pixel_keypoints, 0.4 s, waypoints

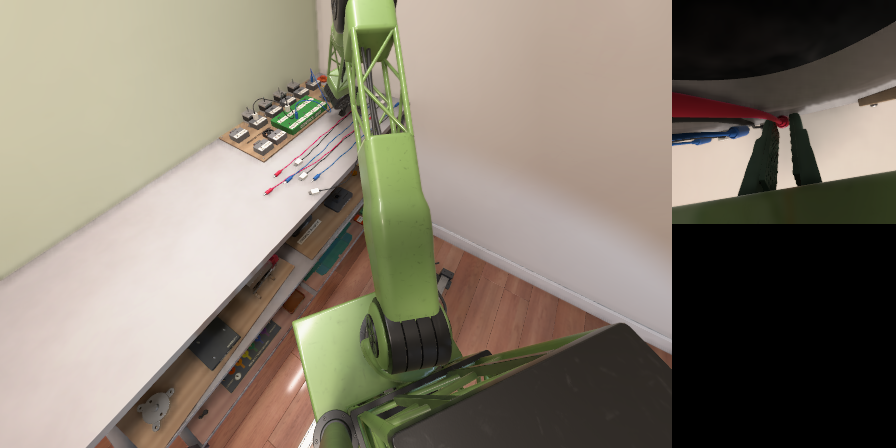R 127 -586 1163, 49 -30 82, -83 -46 32, 15. Base. Head -20 55. Camera 632, 0 -57 -82

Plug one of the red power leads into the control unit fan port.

R515310500528315502523314498 B500500500 E500500
